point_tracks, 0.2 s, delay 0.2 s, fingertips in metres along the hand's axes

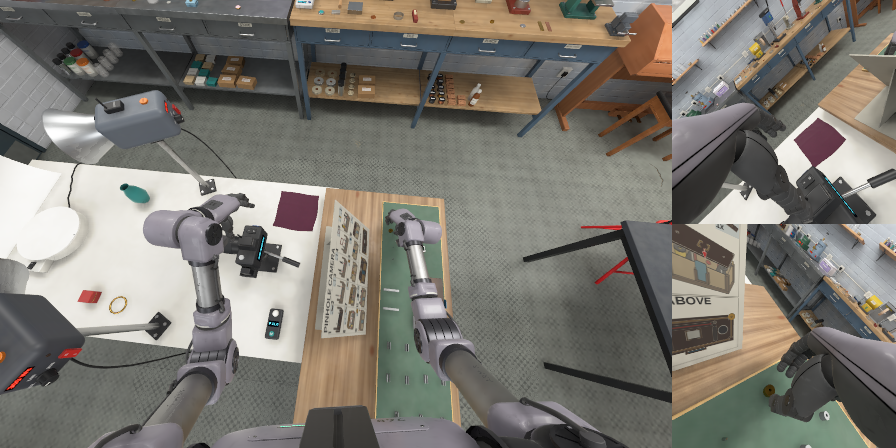R 237 14 939, 0 36 93, -40 -85 33, 33, tips 14 23 124, 23 71 125, 5 71 125, -11 40 66, -27 38 59. L -285 -9 669, 0 36 93, -29 89 -34, 96, tips 15 12 123, 26 -105 124, 5 -106 125, -16 -106 122, -40 -102 103. Base. Head -3 69. Camera 939, 0 -36 -93
0: (399.3, 214.9, 0.827)
1: (394.7, 231.8, 0.930)
2: (388.5, 220.9, 0.947)
3 thumb: (0.014, 0.023, 0.124)
4 index: (0.023, 0.071, 0.125)
5 middle: (0.005, 0.071, 0.125)
6 ring: (-0.011, 0.040, 0.066)
7 little: (-0.027, 0.038, 0.059)
10: (220.2, 202.1, 0.557)
11: (230.5, 237.8, 0.649)
12: (247.7, 203.3, 0.689)
13 thumb: (0.015, 0.012, 0.123)
14 index: (0.026, -0.105, 0.124)
15 middle: (0.005, -0.106, 0.125)
16 ring: (-0.016, -0.106, 0.122)
17 little: (-0.040, -0.102, 0.103)
base: (0.000, 0.000, 0.000)
head: (-0.050, 1.200)

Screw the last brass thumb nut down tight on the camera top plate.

0: (399.0, 215.7, 0.832)
1: (394.5, 232.3, 0.935)
2: (388.4, 221.4, 0.953)
3 thumb: (0.015, 0.023, 0.124)
4 index: (0.022, 0.071, 0.125)
5 middle: (0.005, 0.072, 0.125)
7 little: (-0.027, 0.038, 0.060)
10: (220.2, 202.0, 0.557)
11: (230.6, 237.7, 0.649)
12: (247.7, 203.2, 0.689)
